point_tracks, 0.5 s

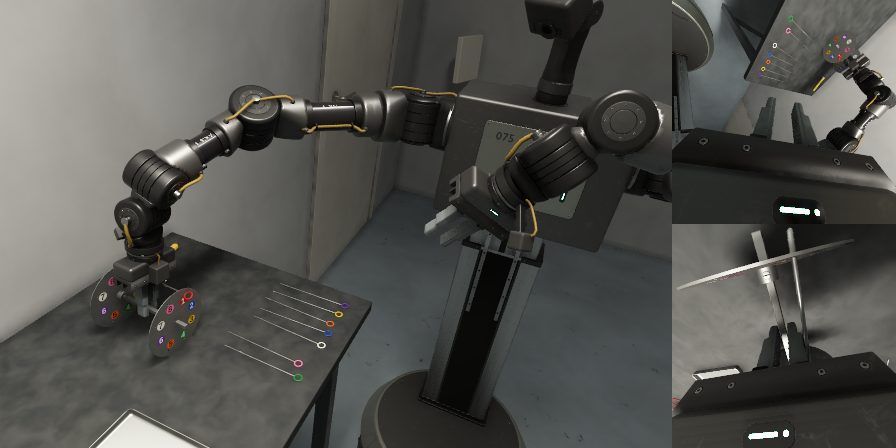R -376 166 952, -13 90 42, 45 -33 83, 12. L 164 15 756, -58 46 68, -79 -51 -34, 24. Camera 1576, 9 -86 -50
0: (144.2, 254.0, 0.901)
1: (140.2, 310.2, 0.938)
2: (152.6, 302.7, 0.965)
10: (500.4, 194.6, 0.675)
11: (428.8, 225.2, 0.749)
12: (448.6, 239.0, 0.764)

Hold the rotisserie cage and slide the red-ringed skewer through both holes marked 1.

0: (142.5, 235.7, 0.886)
1: (138.5, 293.6, 0.923)
2: (151.1, 286.4, 0.950)
10: (500.7, 194.4, 0.675)
11: (429.0, 225.0, 0.749)
12: (448.8, 238.8, 0.764)
